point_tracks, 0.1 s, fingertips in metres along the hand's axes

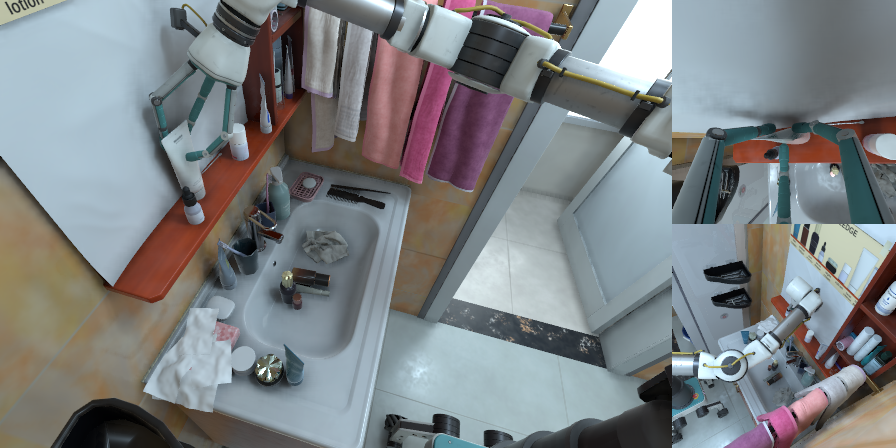R -260 -130 581, -57 66 49, 64 -2 77, 29, tips 0 -21 199, 18 10 200, -18 11 199. Base. Camera 895, 6 -66 -75
0: (207.6, 83.9, 0.522)
1: (164.8, 143.0, 0.562)
2: (193.4, 147.6, 0.599)
3 thumb: (0.000, -0.021, 0.199)
4 index: (0.018, 0.010, 0.200)
5 middle: (-0.018, 0.011, 0.199)
base: (0.000, 0.000, 0.000)

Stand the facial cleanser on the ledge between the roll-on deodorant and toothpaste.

0: (207.5, 83.9, 0.522)
1: (167.4, 143.5, 0.565)
2: (191.0, 147.2, 0.596)
3 thumb: (0.000, -0.017, 0.199)
4 index: (0.013, 0.007, 0.200)
5 middle: (-0.014, 0.009, 0.199)
